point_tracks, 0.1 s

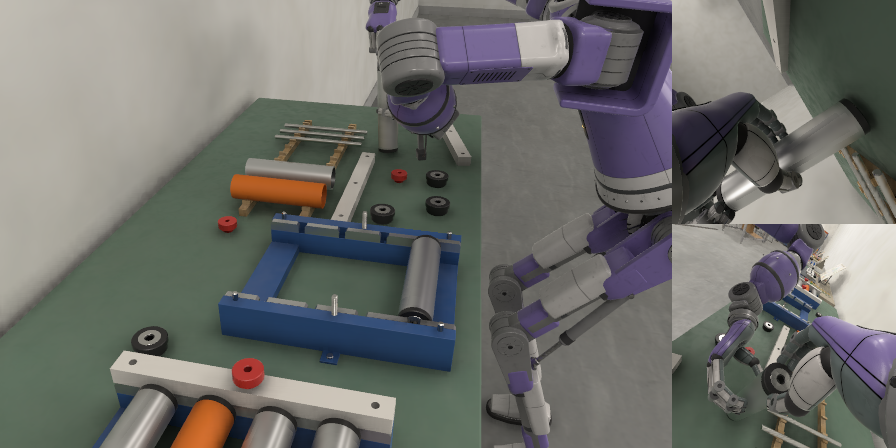R 117 -364 1289, 5 93 36, -22 36 -91, 40, tips 16 19 124, 24 75 125, 6 74 125, -10 43 55. L 127 -268 1324, -73 -21 64, -68 28 -68, 42, tips 15 -17 124, 21 -73 126, 4 -73 125, -12 -73 121. Base. Camera 1345, 1 -86 -51
0: (385.6, 6.9, 1.245)
1: (388.0, 61.8, 1.316)
2: (384.4, 64.6, 1.262)
3: (0.016, 0.019, 0.124)
4: (0.024, 0.075, 0.125)
5: (0.006, 0.074, 0.125)
6: (-0.010, 0.043, 0.055)
10: (432.8, 113.0, 1.247)
11: (381.2, 110.4, 1.303)
12: (397.3, 106.7, 1.345)
13: (0.015, -0.017, 0.124)
14: (0.021, -0.073, 0.126)
15: (0.004, -0.073, 0.125)
16: (-0.012, -0.073, 0.121)
base: (0.000, 0.000, 0.000)

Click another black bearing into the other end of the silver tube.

0: (385.6, 11.6, 1.249)
1: (387.7, 66.5, 1.312)
2: (385.0, 68.7, 1.273)
3: (0.020, 0.061, 0.108)
4: (0.022, 0.052, 0.119)
5: (0.005, 0.055, 0.118)
6: (-0.010, 0.042, 0.056)
10: (432.9, 112.9, 1.247)
11: (383.3, 109.8, 1.308)
12: (395.5, 107.0, 1.340)
13: (0.014, -0.041, 0.119)
14: (0.021, -0.060, 0.123)
15: (0.005, -0.067, 0.123)
16: (-0.012, -0.070, 0.121)
